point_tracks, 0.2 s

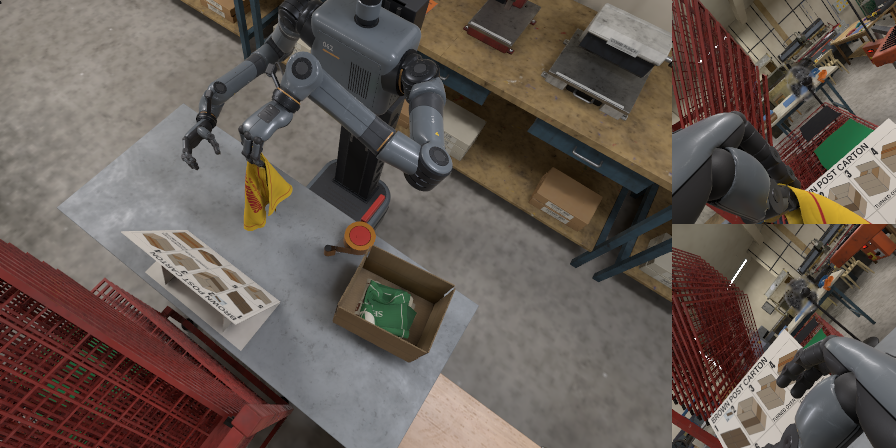R -407 -212 1226, 52 79 -32, -85 46 -27, 60, tips 17 8 124, 27 85 125, 6 85 124, -16 85 121. L -195 -160 917, -27 65 71, 60 -46 65, 0, tips 16 -39 124, 24 -50 125, 6 -48 125, -13 -48 121. Base. Camera 1299, 7 -42 -91
0: (188.4, 127.3, 1.265)
1: (216.0, 149.5, 1.237)
2: (191.8, 160.0, 1.216)
3: (0.017, 0.008, 0.124)
4: (0.027, 0.085, 0.125)
5: (0.006, 0.085, 0.124)
6: (-0.016, 0.085, 0.121)
10: (258.1, 109.9, 0.832)
11: (254.3, 152.6, 0.923)
12: (248.0, 155.5, 0.910)
13: (0.016, -0.039, 0.124)
14: (0.024, -0.050, 0.125)
15: (0.006, -0.048, 0.125)
16: (-0.013, -0.048, 0.121)
base: (0.000, 0.000, 0.000)

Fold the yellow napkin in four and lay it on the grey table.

10: (258.1, 109.8, 0.831)
11: (254.3, 152.5, 0.923)
12: (248.0, 155.5, 0.910)
13: (0.021, -0.068, 0.112)
14: (0.023, -0.033, 0.118)
15: (0.006, -0.040, 0.121)
